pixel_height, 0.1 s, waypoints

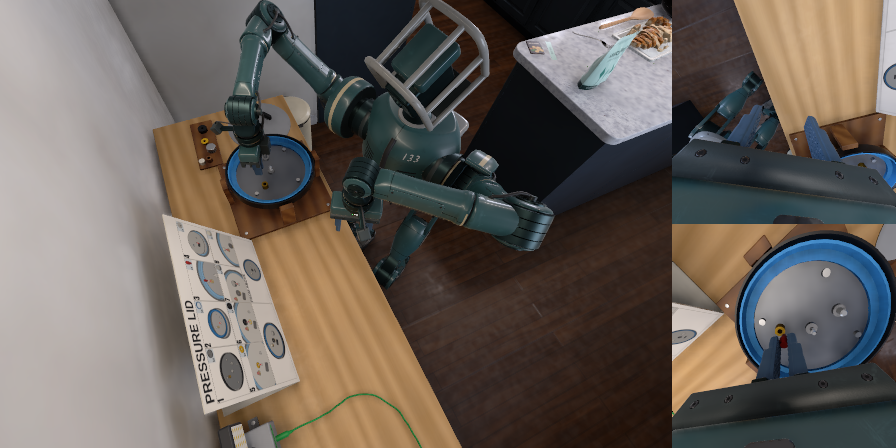R -197 733 567, 0 100 1, 1 -1 100, 11. L 62 708 369, 0 100 0, -99 -1 12, 60. Base. Camera 901, 2 88 47, 100 -3 0

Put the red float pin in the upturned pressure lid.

R260170164499501499489 L353229194500501499500 B500500500
